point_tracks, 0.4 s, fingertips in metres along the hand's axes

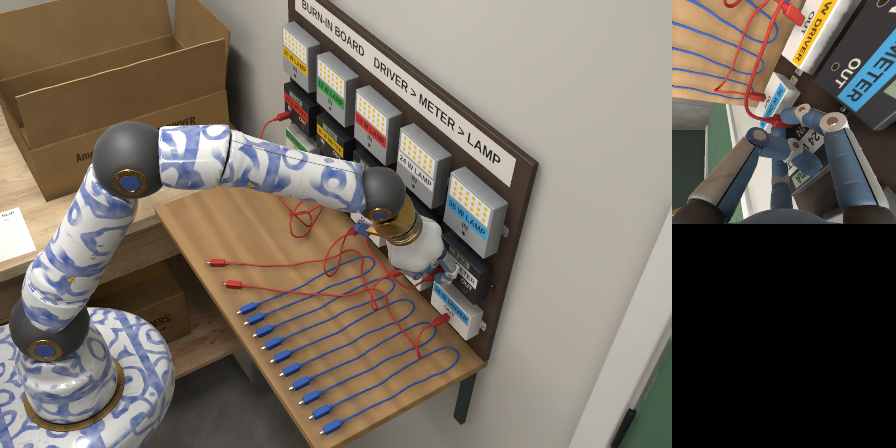R 161 79 1228, 41 48 78, 77 -64 -1, 18, tips 0 28 99, 11 -2 142, -11 -1 142. Base. Camera 1053, 2 -73 -68
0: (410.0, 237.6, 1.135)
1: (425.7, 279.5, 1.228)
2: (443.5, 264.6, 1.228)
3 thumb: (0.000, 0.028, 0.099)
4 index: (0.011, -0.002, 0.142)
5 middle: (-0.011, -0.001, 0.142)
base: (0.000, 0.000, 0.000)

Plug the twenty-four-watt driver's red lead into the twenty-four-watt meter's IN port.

0: (411.1, 237.4, 1.137)
1: (423.9, 281.7, 1.231)
2: (447.6, 261.8, 1.230)
3 thumb: (0.000, 0.028, 0.100)
4 index: (0.020, 0.005, 0.142)
5 middle: (-0.020, 0.006, 0.142)
